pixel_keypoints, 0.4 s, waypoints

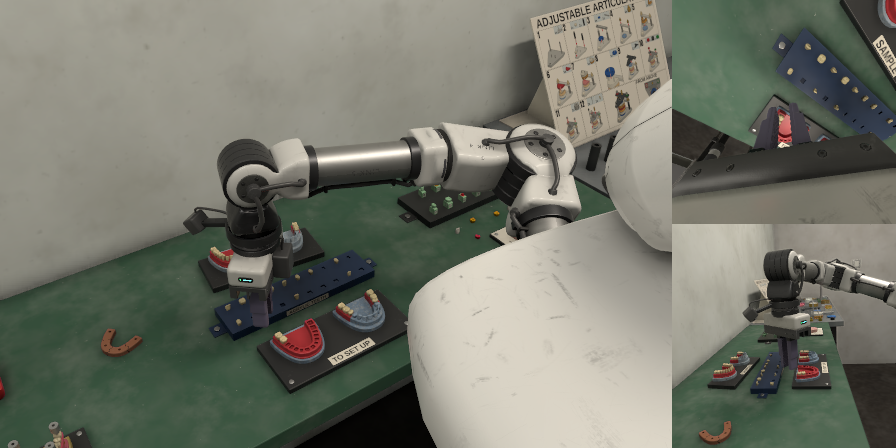R -101 121 890, 1 81 59, 13 -59 80, 16. Base. Camera 689, -1 -80 -60

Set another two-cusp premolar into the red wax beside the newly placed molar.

R400515523411628523406603521
